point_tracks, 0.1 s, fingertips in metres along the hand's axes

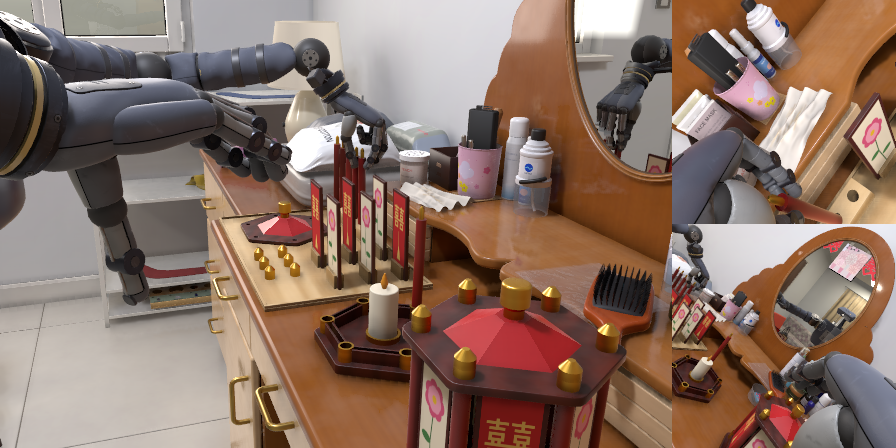R -95 -2 436, 30 69 66, 53 -69 49, 96, tips 15 -12 123, 21 106 124, 4 106 125, -13 107 122, -28 104 102. L 53 -122 1282, -1 95 32, -100 -3 6, 10, tips 15 -31 125, 24 -55 126, 6 -58 125, -10 -40 66, -21 -39 60. Base. Camera 462, 1 -95 -32
0: (95.9, 66.8, 0.357)
1: (133.2, 283.4, 0.408)
2: (244.9, 163.1, 0.464)
3 thumb: (0.015, -0.012, 0.123)
4 index: (0.021, 0.106, 0.124)
5 middle: (0.004, 0.106, 0.125)
6 ring: (-0.013, 0.107, 0.122)
7 little: (-0.028, 0.104, 0.102)
10: (363.7, 99.0, 1.243)
11: (354.3, 160.4, 1.282)
12: (369.7, 160.9, 1.281)
13 thumb: (0.015, -0.031, 0.125)
14 index: (0.024, -0.055, 0.126)
15 middle: (0.006, -0.058, 0.125)
16 ring: (-0.010, -0.040, 0.066)
17 little: (-0.021, -0.039, 0.060)
base: (0.000, 0.000, 0.000)

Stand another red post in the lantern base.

0: (95.6, 67.2, 0.357)
1: (133.1, 283.8, 0.408)
2: (244.8, 163.4, 0.464)
10: (364.2, 82.5, 1.232)
11: (357.4, 145.0, 1.272)
12: (367.6, 145.3, 1.271)
13 thumb: (0.016, -0.042, 0.123)
14 index: (0.023, -0.056, 0.125)
15 middle: (0.006, -0.055, 0.124)
16 ring: (-0.010, -0.040, 0.063)
17 little: (-0.021, -0.039, 0.057)
